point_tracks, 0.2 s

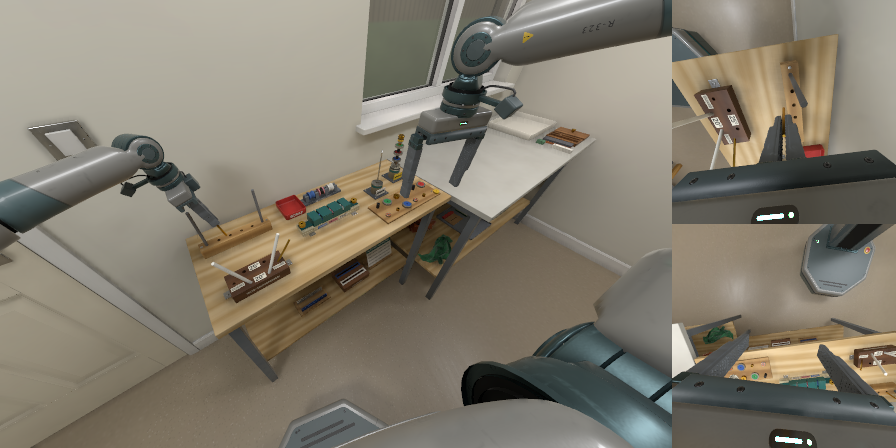R 224 -91 530, 0 72 70, -95 23 -24, 128. L -382 -10 697, 20 57 80, -58 -59 57, 6. Camera 629, 0 -71 -70
0: (447.8, 134.2, 0.446)
1: (455.5, 179.0, 0.547)
2: (402.5, 190.6, 0.512)
10: (184.0, 193.6, 0.601)
11: (211.1, 217.3, 0.704)
12: (213.3, 222.2, 0.689)

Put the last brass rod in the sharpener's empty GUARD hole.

0: (447.6, 134.0, 0.445)
1: (455.4, 178.9, 0.546)
2: (402.3, 190.6, 0.511)
10: (167.5, 210.8, 0.557)
11: (204.3, 230.9, 0.660)
12: (206.0, 235.1, 0.649)
